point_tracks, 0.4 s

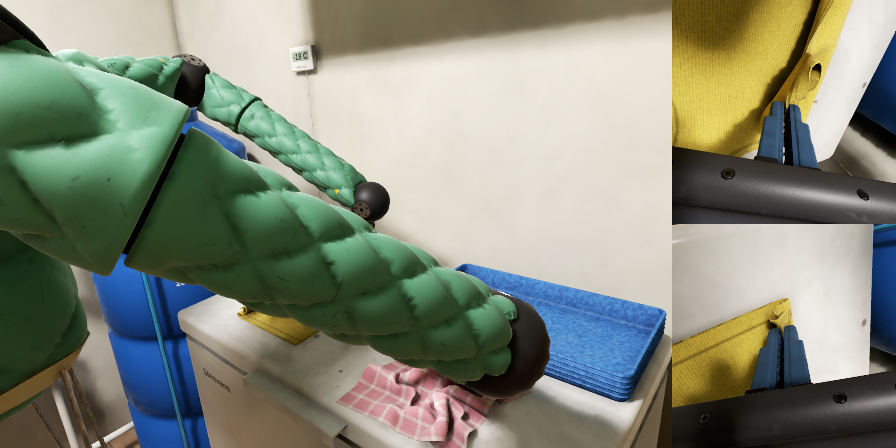R -187 177 1037, -31 71 63, -65 -64 40, 3. L 9 99 1140, -31 71 63, -65 -65 40, 4. Base. Camera 504, -10 -95 -31
0: (263.1, 267.3, 0.961)
1: (254.7, 305.6, 1.032)
2: (248.8, 298.3, 1.042)
10: (355.1, 229.0, 1.064)
11: (335.4, 259.8, 1.144)
12: (341.6, 266.3, 1.135)
base: (0.000, 0.000, 0.000)

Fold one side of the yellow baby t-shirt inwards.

0: (267.5, 272.8, 0.957)
1: (255.5, 307.4, 1.033)
2: (250.6, 300.6, 1.040)
10: (361.1, 240.4, 1.058)
11: (338.6, 267.4, 1.142)
12: (345.4, 275.1, 1.133)
